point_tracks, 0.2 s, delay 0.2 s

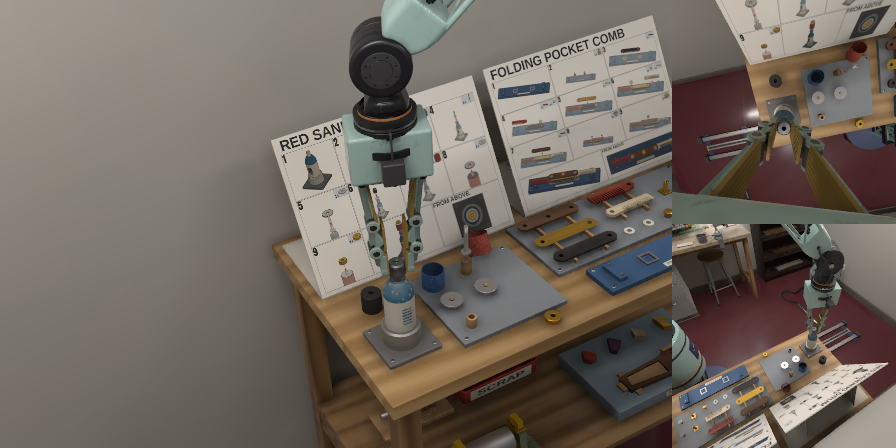R 94 50 1323, 10 81 58, 99 -14 2, 26. Camera 994, -10 -81 -58
0: (390.0, 191.4, 1.253)
1: (380.3, 257.0, 1.323)
2: (409.4, 252.9, 1.324)

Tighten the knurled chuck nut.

0: (390.6, 192.4, 1.253)
1: (383.6, 253.9, 1.330)
2: (406.3, 257.8, 1.316)
